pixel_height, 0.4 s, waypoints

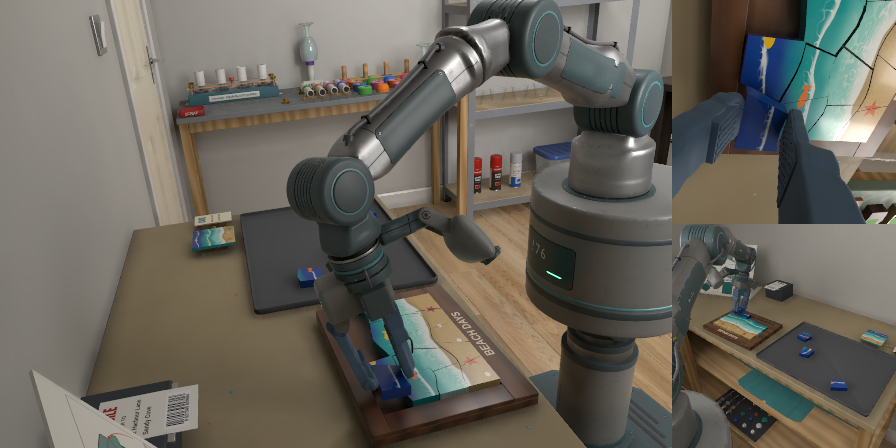R 46 454 583, 28 96 -3, 94 -27 21, 33. Base. Camera 515, -3 40 92, 100 8 0

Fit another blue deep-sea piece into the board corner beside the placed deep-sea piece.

R398368060499497501494
